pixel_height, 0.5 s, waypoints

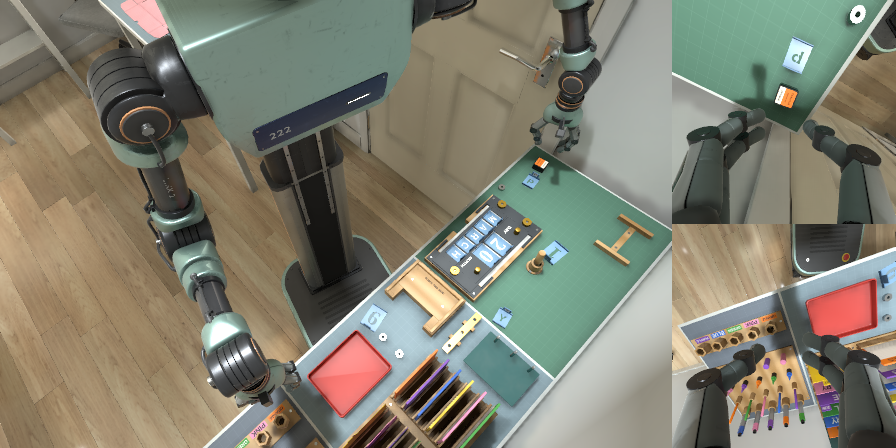R -207 866 132, 0 100 0, 89 0 45, 41, tips 0 -30 145, 12 28 147, -12 28 147. L 500 977 781, 5 100 0, -92 4 39, 41, tips 0 30 146, 12 -28 146, -12 -29 147. Base. Camera 1069, -8 87 49, 100 10 0

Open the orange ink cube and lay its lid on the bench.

R272388203500500500501t500500500i500500500m500500500 L543157038501535505501t500500500i500500500m500500500 B500500500
